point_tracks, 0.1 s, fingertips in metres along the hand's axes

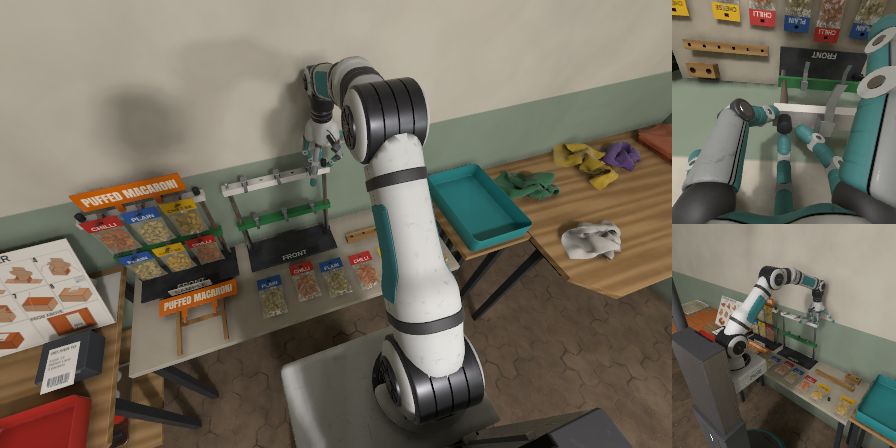R -39 -199 935, 0 61 80, -86 -41 31, 30, tips 0 -23 147, 111 -36 130, 14 19 147, -13 18 146, -109 -35 132. Base. Camera 1007, 0 -61 -79
0: (321.1, 125.7, 0.839)
1: (329.2, 161.8, 0.927)
2: (315.7, 156.3, 0.942)
3 thumb: (0.000, -0.023, 0.147)
4 index: (0.111, -0.036, 0.130)
5 middle: (0.014, 0.019, 0.147)
6 ring: (-0.013, 0.018, 0.146)
7 little: (-0.109, -0.035, 0.132)
base: (0.000, 0.000, 0.000)

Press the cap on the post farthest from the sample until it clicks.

0: (321.2, 124.4, 0.836)
1: (329.4, 160.7, 0.923)
2: (315.7, 155.2, 0.939)
3 thumb: (0.000, -0.024, 0.146)
4 index: (0.112, -0.036, 0.129)
5 middle: (0.013, 0.018, 0.147)
6 ring: (-0.014, 0.019, 0.147)
7 little: (-0.112, -0.036, 0.130)
